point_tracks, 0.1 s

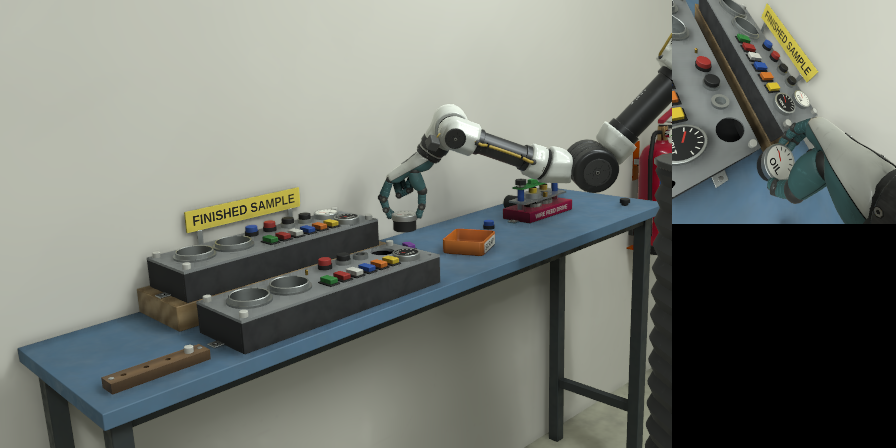R 154 -26 1740, 6 97 24, -95 -2 31, 49, tips 15 15 124, 24 80 125, 6 79 125, -10 42 56, -22 42 51. Base. Camera 535, -6 -97 -24
0: (401.6, 158.5, 1.711)
1: (418.9, 211.5, 1.729)
2: (388.8, 211.1, 1.751)
3: (0.015, 0.015, 0.124)
4: (0.024, 0.080, 0.125)
5: (0.006, 0.079, 0.125)
6: (-0.010, 0.042, 0.056)
7: (-0.022, 0.042, 0.051)
base: (0.000, 0.000, 0.000)

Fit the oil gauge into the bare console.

0: (390.0, 160.6, 1.669)
1: (404.5, 214.9, 1.689)
2: (380.5, 214.5, 1.707)
3: (0.017, 0.037, 0.120)
4: (0.022, 0.068, 0.123)
5: (0.006, 0.068, 0.122)
6: (-0.010, 0.042, 0.057)
7: (-0.021, 0.041, 0.052)
